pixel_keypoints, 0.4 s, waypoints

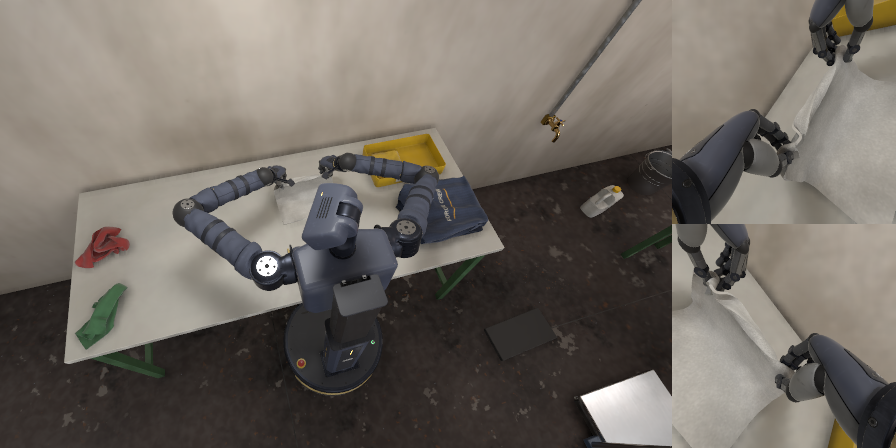R -46 -218 1571, -8 46 88, -64 -70 31, 3, tips 16 42 122, 21 60 125, 4 59 124, -12 55 122, -28 57 109. L -240 -174 1536, -3 46 89, -24 86 -45, 3, tips 16 -41 123, 21 -58 125, 4 -59 126, -13 -53 122, -28 -55 109. Base. Camera 2170, 5 -50 -87

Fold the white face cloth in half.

R489402511488427512487425509t501509497i499490497m500499500l500500500 L442415512444441513445438509t501487495i500509497m500505498r500500500 B500500500
